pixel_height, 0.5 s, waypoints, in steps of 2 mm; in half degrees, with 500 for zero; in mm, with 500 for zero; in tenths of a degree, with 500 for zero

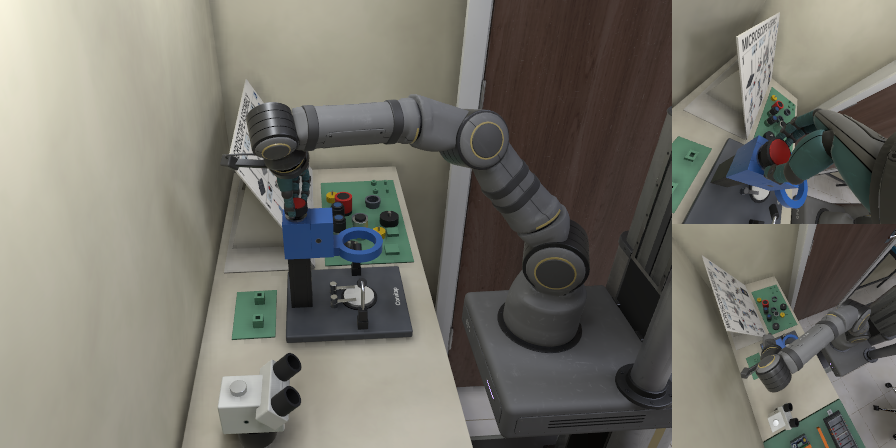R -79 537 843, 0 100 0, 26 0 96, 34, tips 10 15 105, 20 61 105, 5 62 106. Base. Camera 1597, -1 57 82, 100 2 0

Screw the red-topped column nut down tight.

R295203530500416500516t502492500i500508500m500508500 B500500500
